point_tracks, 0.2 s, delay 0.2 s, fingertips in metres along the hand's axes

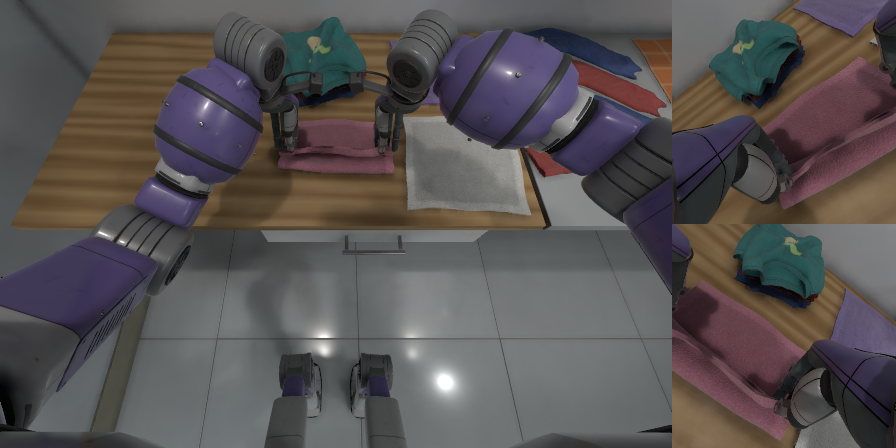R 94 -157 562, -1 70 72, 1 -72 70, 0, tips 16 44 122, 21 56 125, 4 55 125, -13 50 122. L -93 -159 563, -1 70 72, -2 72 -70, 0, tips 15 -46 122, 19 -59 126, 4 -51 123, -13 -51 121. Base. Head 0 66. Camera 1263, 0 -41 -91
0: (389.6, 84.6, 0.476)
1: (381.2, 149.0, 0.555)
2: (380.2, 143.9, 0.569)
3 thumb: (0.016, 0.044, 0.122)
4 index: (0.021, 0.056, 0.125)
5 middle: (0.004, 0.055, 0.125)
6 ring: (-0.013, 0.050, 0.122)
10: (282.3, 83.8, 0.477)
11: (289.2, 148.2, 0.556)
12: (290.5, 143.1, 0.570)
13 thumb: (0.015, -0.046, 0.122)
14 index: (0.019, -0.059, 0.126)
15 middle: (0.004, -0.051, 0.123)
16 ring: (-0.013, -0.051, 0.121)
base: (0.000, 0.000, 0.000)
head: (0.001, 1.150)

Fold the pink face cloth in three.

0: (386.5, 84.1, 0.503)
1: (379.4, 147.3, 0.575)
2: (378.4, 143.1, 0.590)
3 thumb: (0.019, 0.069, 0.110)
4 index: (0.020, 0.039, 0.118)
5 middle: (0.005, 0.047, 0.121)
10: (284.9, 83.4, 0.505)
11: (290.7, 146.5, 0.577)
12: (292.0, 142.3, 0.592)
13 thumb: (0.019, -0.069, 0.110)
14 index: (0.020, -0.040, 0.118)
15 middle: (0.004, -0.047, 0.121)
